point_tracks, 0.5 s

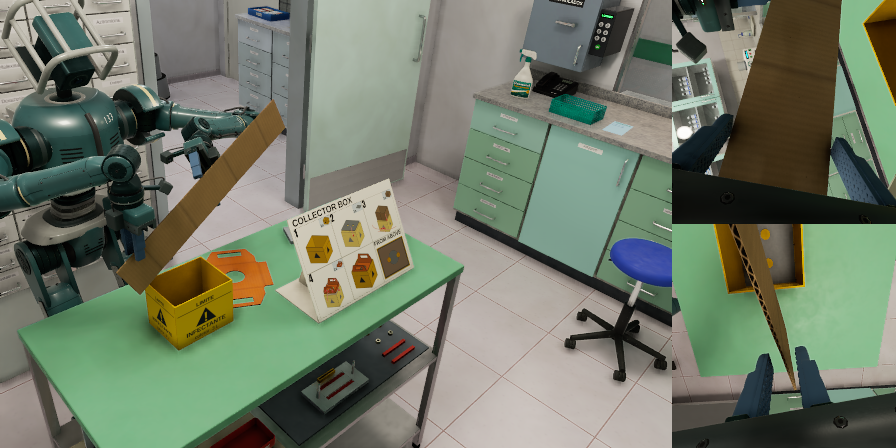R -432 59 1208, -6 86 51, 81 34 -48, 24. L -308 -85 1339, 27 75 -61, 22 57 79, 99. Base. Camera 1001, 7 -85 -52
0: (126.7, 201.8, 1.146)
1: (127.4, 246.9, 1.218)
2: (140.4, 254.4, 1.198)
10: (199.6, 153.4, 1.412)
11: (215.4, 202.1, 1.386)
12: (195.5, 171.2, 1.292)
base: (0.000, 0.000, 0.000)

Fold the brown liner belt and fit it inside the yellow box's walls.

0: (126.6, 204.5, 1.150)
1: (131.0, 251.4, 1.217)
2: (137.0, 254.8, 1.207)
10: (199.8, 153.4, 1.412)
11: (215.3, 201.8, 1.385)
12: (196.0, 171.7, 1.293)
